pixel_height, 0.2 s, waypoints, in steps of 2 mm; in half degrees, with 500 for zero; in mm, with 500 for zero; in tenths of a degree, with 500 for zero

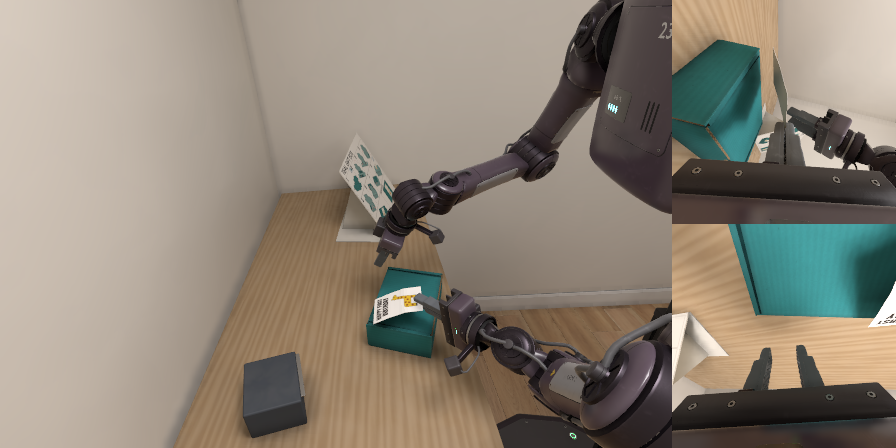R 55 522 722, -32 89 33, -35 21 -91, 30. L 122 535 565, -60 13 79, -17 -98 2, 0. Base. Camera 1494, -6 50 86, 99 11 0

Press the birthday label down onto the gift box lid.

R381262483490503492500 L437291479500508500501 B500500500
